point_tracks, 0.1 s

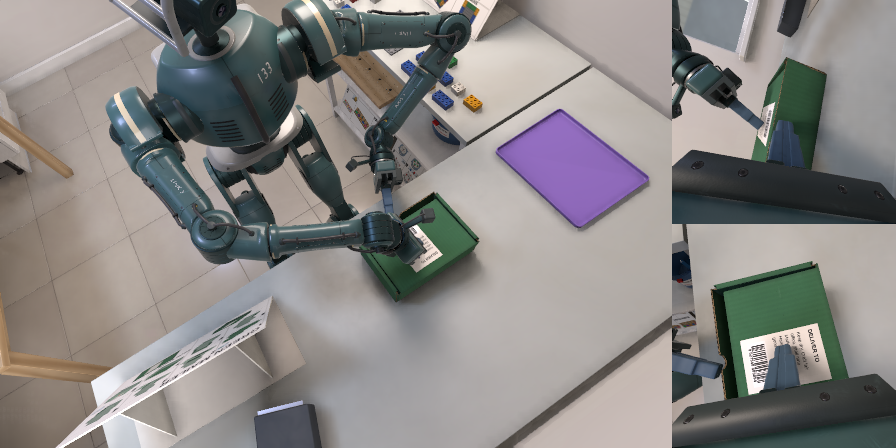R 191 45 925, 54 15 83, 51 72 -47, 0. L 136 -28 997, 10 96 -26, 3 26 97, 0. Base. Camera 1765, -14 -43 -89
0: (394.8, 235.7, 0.826)
1: (413.4, 238.9, 0.929)
2: (418.6, 245.2, 0.920)
10: (382.1, 168.3, 1.028)
11: (388.0, 213.0, 1.007)
12: (388.8, 210.8, 0.987)
base: (0.000, 0.000, 0.000)

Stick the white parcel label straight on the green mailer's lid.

0: (391.7, 230.5, 0.825)
1: (410.6, 234.3, 0.929)
2: (415.7, 240.5, 0.919)
10: (382.1, 168.2, 1.028)
11: (387.9, 212.9, 1.006)
12: (388.7, 210.7, 0.987)
